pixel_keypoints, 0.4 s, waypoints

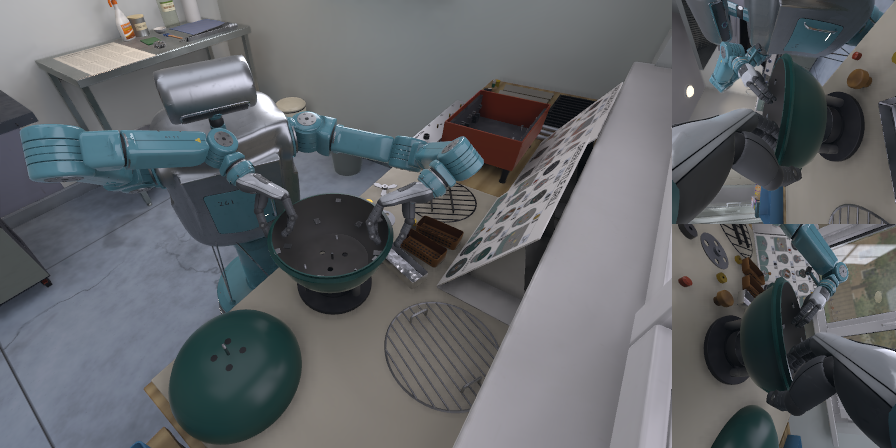R -136 16 772, 9 98 17, 97 -5 -24, 27, tips 15 26 124, 23 68 125, 8 68 125. L 114 34 738, -18 96 20, 98 19 -4, 28, tips 15 -26 125, 23 -70 125, 5 -69 126. Base. Camera 1492, -5 -73 -68

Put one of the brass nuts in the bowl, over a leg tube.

R434430498428509499450507497t500497500i500503500m499503500 L563440498562524498538517498t500504500i500497500m501497500 B500500500
